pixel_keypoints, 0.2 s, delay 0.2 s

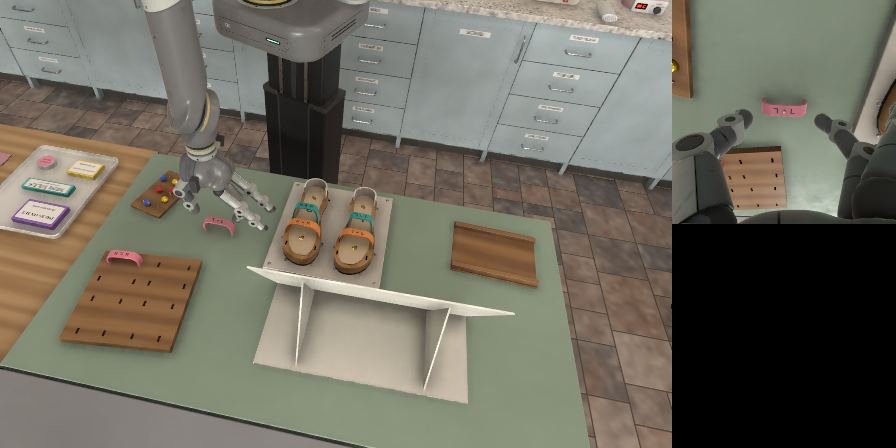R -282 -31 1042, -5 66 75, 98 19 -9, 80, tips 0 -52 176, 30 124 157, 0 51 178, -30 124 157. Base. Camera 847, 6 -66 -75

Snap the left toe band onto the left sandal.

R374438526360486523402499523t500499500i500501499m500500500 B500500500
